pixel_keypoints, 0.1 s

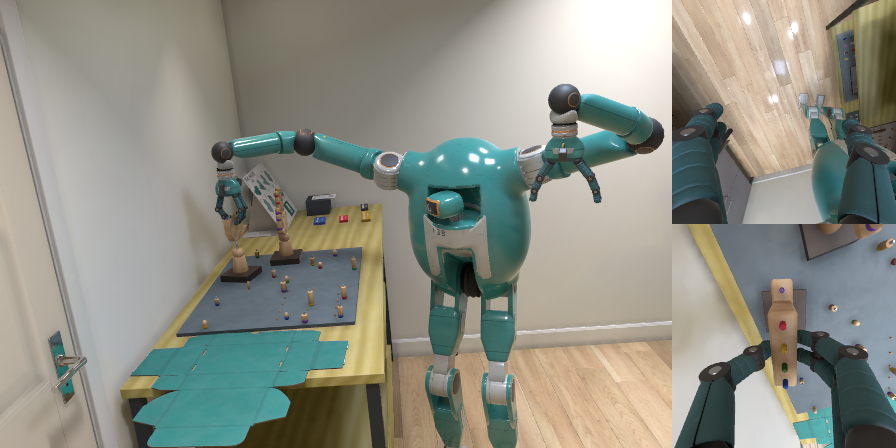R -353 -13 2092, 10 96 27, 93 0 -35, 20, tips 0 -19 145, 12 18 146, -12 18 146. L 562 -69 1503, 10 96 26, -90 -2 44, 126, tips 0 75 145, 12 -74 147, -12 -74 147. Base. Camera 1560, -11 -96 -26

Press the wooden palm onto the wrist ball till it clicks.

R391445501394496499401496502t500518492i500485494m500484495 L726385500 B500500500
